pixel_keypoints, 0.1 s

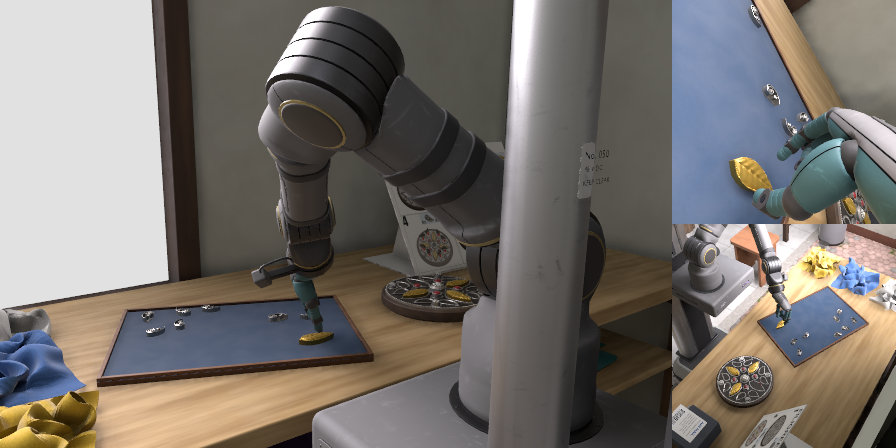R -33 145 898, 24 93 28, -26 -22 94, 21, tips 13 16 104, 13 63 105, 5 37 62. Base. Camera 373, 0 -98 -21

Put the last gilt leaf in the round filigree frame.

R456542500479655502474641498t500500500i500500500m500500500 B500500500
